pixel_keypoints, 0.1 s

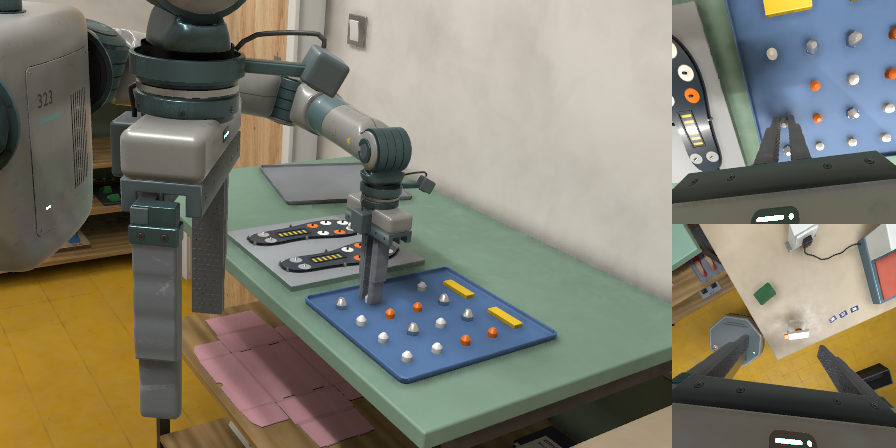R -104 82 534, -7 93 36, -5 35 -93, 128. L 60 121 1315, -7 93 36, 52 34 -78, 15. Base. Camera 595, 7 -93 -36

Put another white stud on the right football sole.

R352431500 L540503499537603503530595494 B500500500
